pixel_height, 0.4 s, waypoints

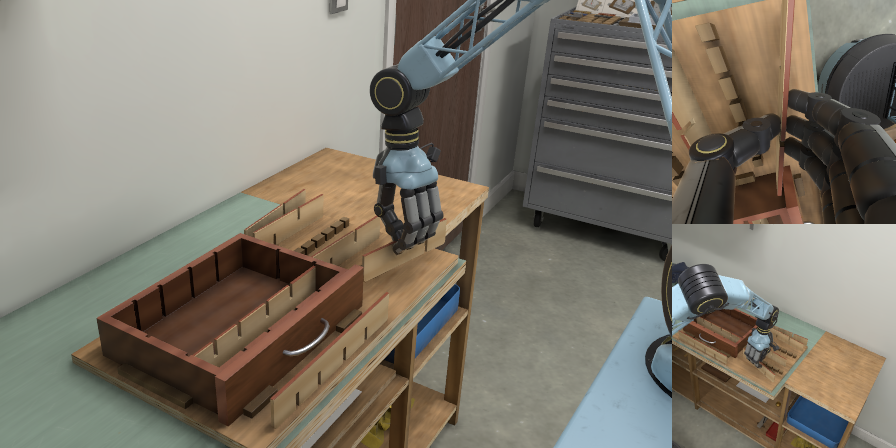R 137 602 1136, 8 99 -9, 67 -12 -73, 0, tips 0 -14 176, 30 10 178, 0 10 178, -30 9 178. Base. Camera 700, 1 45 89, 100 -1 0

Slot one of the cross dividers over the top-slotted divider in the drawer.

R383210166500520499499t500520490i500489495m500489495r500489495 B500500500
